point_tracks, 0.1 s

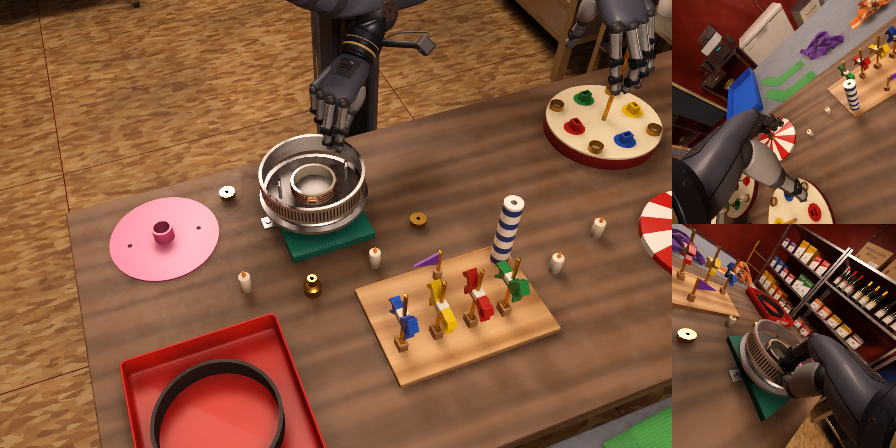R 2 -137 1105, -16 86 49, -43 38 -81, 0, tips 15 42 124, 23 54 125, 6 54 126, -10 43 56, -22 41 51. L 374 -233 965, 2 65 76, -36 -70 61, 96, tips 15 12 123, 21 -106 124, 4 -106 125, -13 -107 122, -28 -104 102. Base. Camera 833, -2 -65 -76
0: (348.9, 70.1, 1.047)
1: (339.0, 138.7, 1.113)
2: (333.8, 142.1, 1.097)
3: (0.015, 0.042, 0.124)
4: (0.023, 0.054, 0.125)
5: (0.006, 0.054, 0.126)
6: (-0.010, 0.043, 0.056)
7: (-0.022, 0.041, 0.051)
10: (619.0, -14.9, 0.874)
11: (570.6, 40.3, 1.000)
12: (618.9, 84.8, 0.929)
13: (0.015, 0.012, 0.123)
14: (0.021, -0.106, 0.124)
15: (0.004, -0.106, 0.125)
16: (-0.013, -0.107, 0.122)
17: (-0.028, -0.104, 0.102)
base: (0.000, 0.000, 0.000)

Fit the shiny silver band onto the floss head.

0: (350.6, 71.7, 1.051)
1: (339.7, 140.3, 1.116)
2: (334.5, 143.6, 1.100)
3: (0.023, 0.088, 0.093)
4: (0.018, 0.028, 0.110)
5: (0.004, 0.026, 0.106)
7: (-0.021, 0.041, 0.051)
10: (619.3, -14.9, 0.874)
11: (570.8, 40.3, 1.000)
12: (619.1, 84.9, 0.929)
